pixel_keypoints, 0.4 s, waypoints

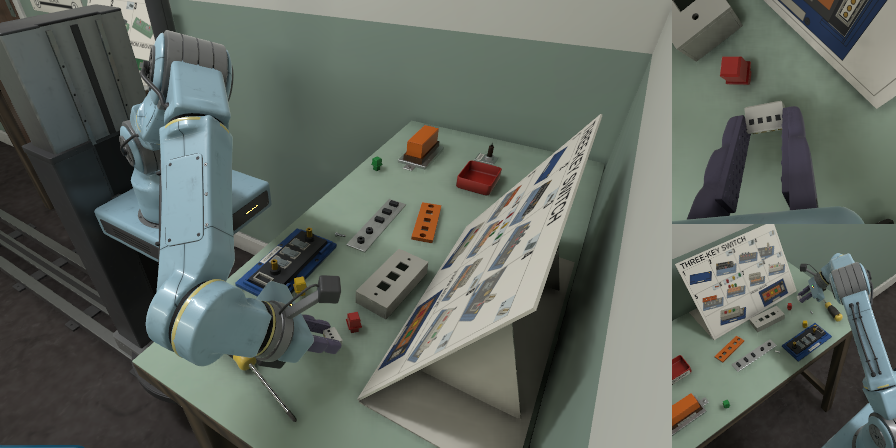R -9 159 568, 70 33 64, 42 54 -73, 24. Camera 513, -2 -80 -61

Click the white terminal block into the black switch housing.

R433630466468642504487660532
